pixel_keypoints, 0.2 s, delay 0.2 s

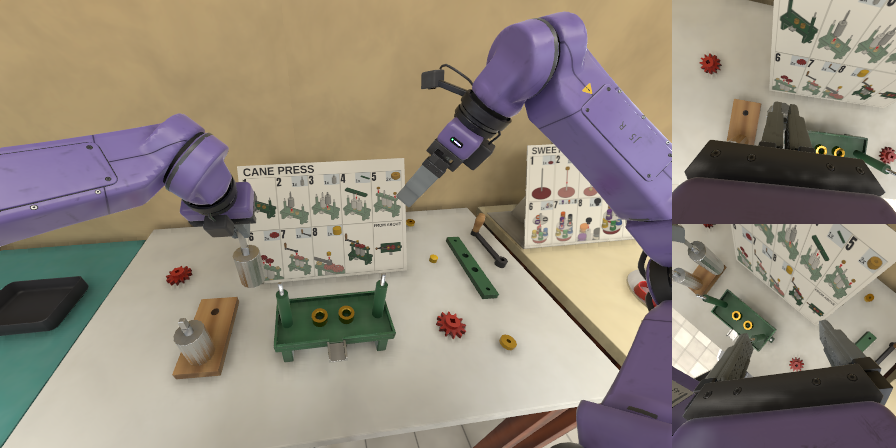R 143 -70 452, -38 56 74, 56 -50 66, 94. L -178 9 485, -5 40 92, 100 -6 8, 10. Base. Camera 539, 0 -80 -60

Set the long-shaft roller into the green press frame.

R635352496569459496592420497 L449435459463488468452490469 B500500500
